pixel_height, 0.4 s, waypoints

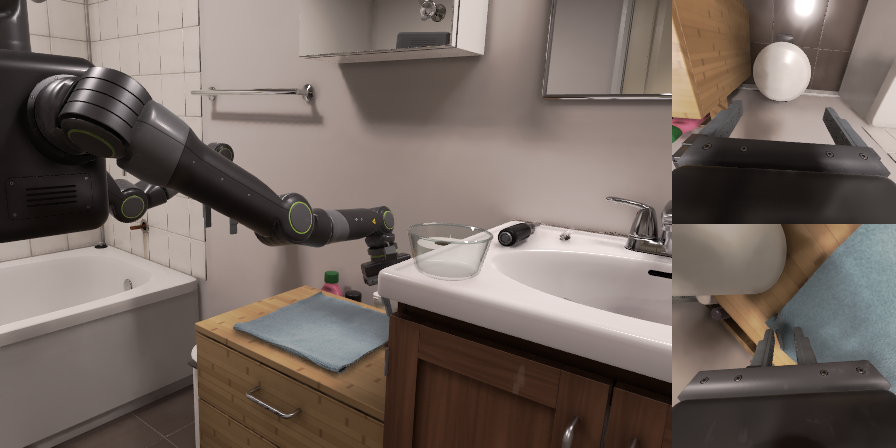R 153 434 1096, 26 96 -13, -95 23 -22, 26. L -329 323 1426, 0 100 0, -77 0 64, 110. Camera 479, 1 21 98, 100 -3 0

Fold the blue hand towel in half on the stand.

R376293073505519502503 L219225156500500500500
